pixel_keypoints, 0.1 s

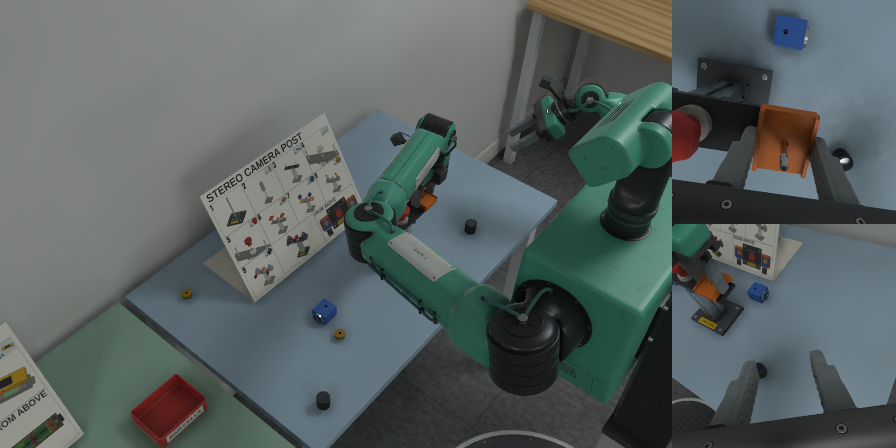R 445 -211 1867, -74 44 51, 6 -71 70, 48. L 214 -69 1851, -5 67 74, 65 -54 53, 48. Base. Camera 1444, 0 -70 -71

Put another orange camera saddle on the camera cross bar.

R719335500 L591404501591448500578467502 B500500500
